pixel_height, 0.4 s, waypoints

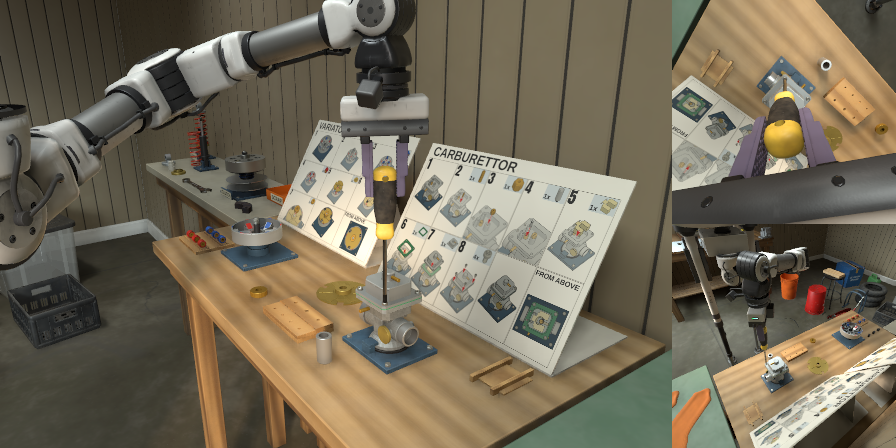R 61 186 714, 1 100 1, -100 1 5, 31. Base. Camera 462, -1 32 95, 100 3 0

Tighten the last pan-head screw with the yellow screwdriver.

R384187275501598501491
